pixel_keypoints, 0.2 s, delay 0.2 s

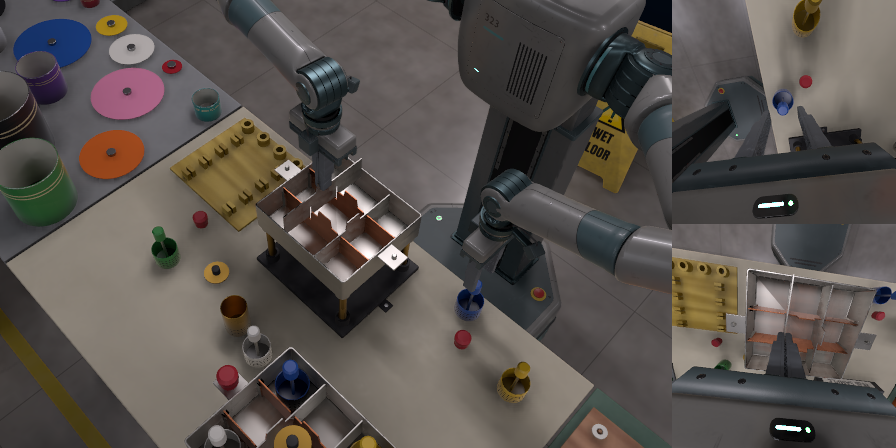R -25 -84 1332, 0 57 82, 70 59 -41, 1. L 283 101 1340, -1 57 82, -71 57 -41, 50. Base. Camera 2111, 1 -57 -82

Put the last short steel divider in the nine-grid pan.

R486381508484437507489444509 L653525500 B500500500
